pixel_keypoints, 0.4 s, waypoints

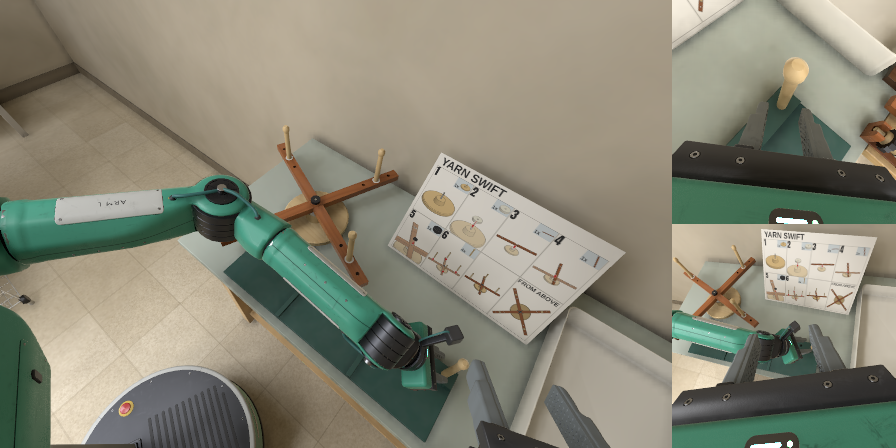R 153 140 259, 21 -23 95, 95 27 -15, 56. L 213 294 638, 62 50 60, -9 81 -58, 36. Base. Camera 779, 4 -58 -82

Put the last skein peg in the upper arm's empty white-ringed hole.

R769924500635725500728772500 L591695520 B500500500
